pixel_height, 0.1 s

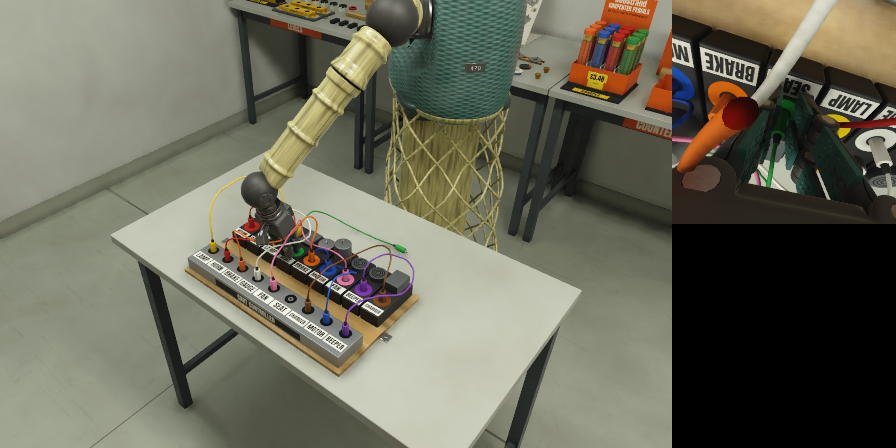R -132 953 1166, 23 94 24, -76 2 65, 14. Base. Camera 1034, -1 60 80, 100 1 0

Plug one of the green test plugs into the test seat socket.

R289247075499500501486 B500500500
